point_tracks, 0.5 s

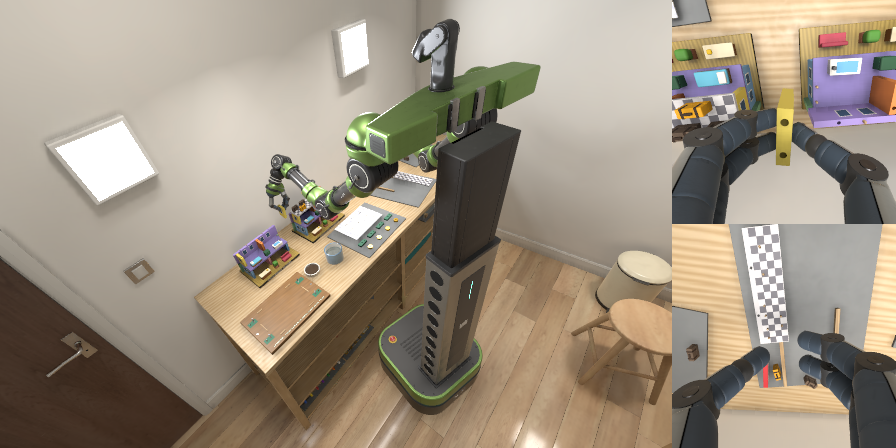R 410 -451 1813, 15 75 65, -54 61 -58, 24, tips 0 -21 146, 12 20 147, -12 20 147. L -275 -83 1554, 15 74 65, -79 49 -38, 6, tips 0 12 144, 12 -11 146, -12 -10 146. Base. Camera 2005, -16 -74 -65
0: (404.7, 126.8, 1.735)
1: (406.3, 144.4, 1.826)
2: (403.2, 147.9, 1.801)
3: (0.000, -0.021, 0.146)
4: (0.012, 0.020, 0.147)
5: (-0.012, 0.020, 0.147)
10: (273.7, 187.0, 1.476)
11: (278.1, 207.8, 1.549)
12: (282.5, 205.4, 1.559)
13: (0.000, 0.012, 0.144)
14: (0.012, -0.011, 0.146)
15: (-0.012, -0.010, 0.146)
base: (0.000, 0.000, 0.000)

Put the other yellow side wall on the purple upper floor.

0: (404.1, 126.8, 1.733)
1: (405.8, 144.4, 1.824)
2: (402.8, 147.9, 1.798)
3: (0.000, -0.021, 0.145)
10: (272.9, 187.7, 1.475)
11: (278.0, 208.0, 1.550)
12: (281.4, 206.2, 1.558)
13: (0.000, -0.007, 0.135)
14: (0.012, 0.007, 0.138)
15: (-0.012, 0.011, 0.135)
base: (0.000, 0.001, 0.002)
